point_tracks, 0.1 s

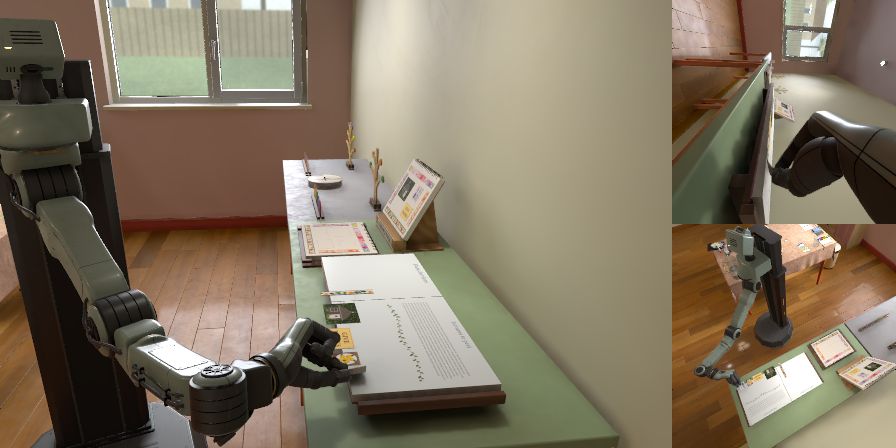R 8 244 827, 81 37 46, -14 -63 76, 0, tips 21 45 149, 23 59 150, 8 54 76, -14 52 67. Base. Camera 559, 1 -94 -34
0: (278.7, 349.1, 0.772)
1: (340.4, 372.0, 0.820)
2: (338.7, 362.0, 0.835)
3: (0.021, 0.045, 0.149)
4: (0.023, 0.059, 0.150)
5: (0.008, 0.054, 0.076)
6: (-0.014, 0.052, 0.067)
base: (0.000, 0.000, 0.000)

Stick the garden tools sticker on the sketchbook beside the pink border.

0: (278.4, 346.7, 0.773)
1: (340.2, 370.2, 0.820)
2: (338.4, 360.2, 0.835)
3: (0.019, 0.057, 0.145)
4: (0.025, 0.050, 0.146)
